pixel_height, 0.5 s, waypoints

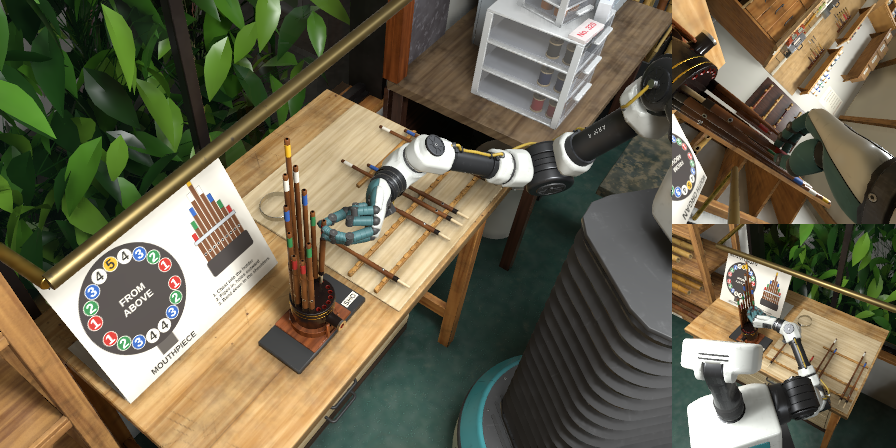R -16 871 732, -94 -11 -33, 33 1 -94, 4, tips 15 37 125, 24 56 125, 7 56 126, -10 43 56, -22 42 51. Base. Camera 1136, 0 76 65, 100 0 0

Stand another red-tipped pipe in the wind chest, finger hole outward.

R325233249500500500496t500515495i498494498m499493497r500499500l501500500 B500500500
